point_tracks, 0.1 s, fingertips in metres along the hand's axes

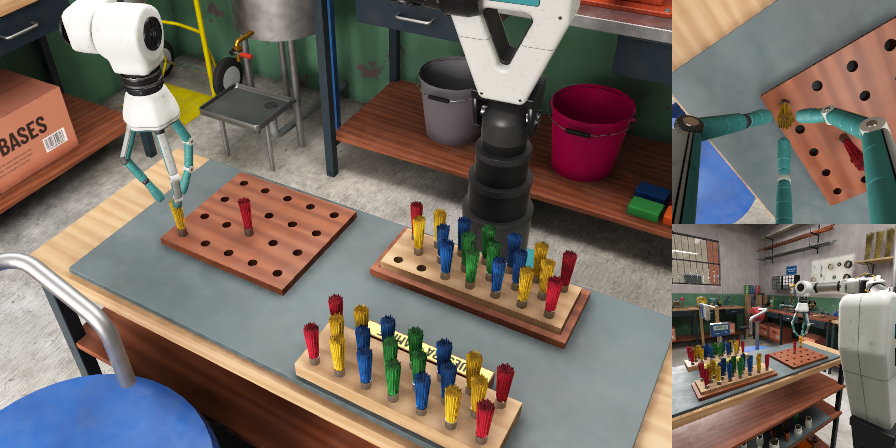R -275 -49 1187, 6 77 63, 100 -2 -7, 30, tips 0 -21 199, 18 11 199, -18 11 200. Base. Camera 1659, -6 -77 -63
0: (155.9, 133.2, 1.111)
1: (157.2, 194.4, 1.188)
2: (186.2, 193.8, 1.185)
3 thumb: (0.000, -0.021, 0.199)
4 index: (0.018, 0.011, 0.199)
5 middle: (-0.018, 0.011, 0.200)
base: (0.000, 0.000, 0.000)

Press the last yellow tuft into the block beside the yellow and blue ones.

0: (158.5, 142.3, 1.122)
1: (160.4, 202.3, 1.200)
2: (187.6, 201.8, 1.197)
3 thumb: (0.000, -0.019, 0.199)
4 index: (0.016, 0.010, 0.199)
5 middle: (-0.015, 0.010, 0.200)
